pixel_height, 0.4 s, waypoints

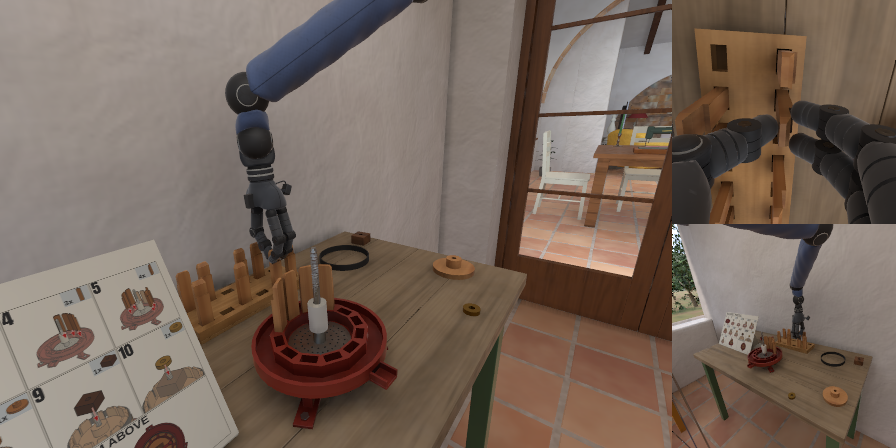R -168 301 714, 5 100 -3, 76 -6 -64, 9, tips 0 -17 176, 15 15 178, -15 15 178. Base. Camera 418, -1 31 95, 100 5 0

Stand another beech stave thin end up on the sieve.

R272245133499500501491t500506498i500495499m500494499 B500500500
